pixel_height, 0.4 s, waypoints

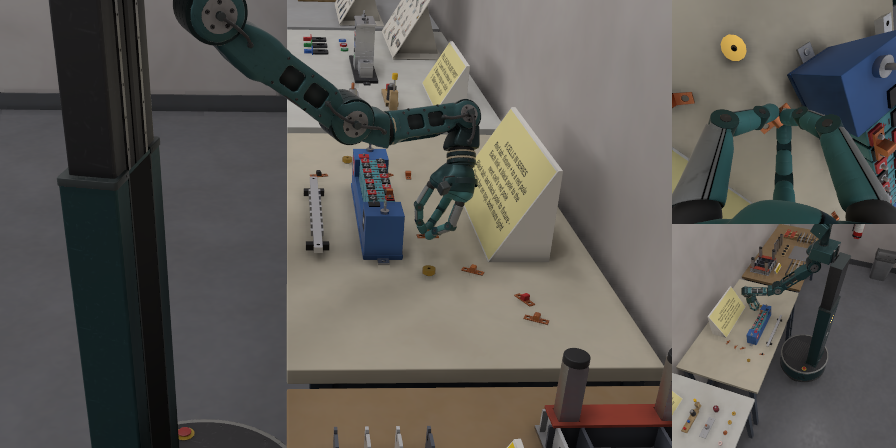R 210 796 1615, -43 90 -4, -53 -22 82, 6, tips 0 -16 151, 3 2 150, -12 7 152. Base. Camera 856, 1 44 90, 100 -3 0

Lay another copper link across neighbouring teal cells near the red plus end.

R425223070500500500494t500508496i494496496m511494494
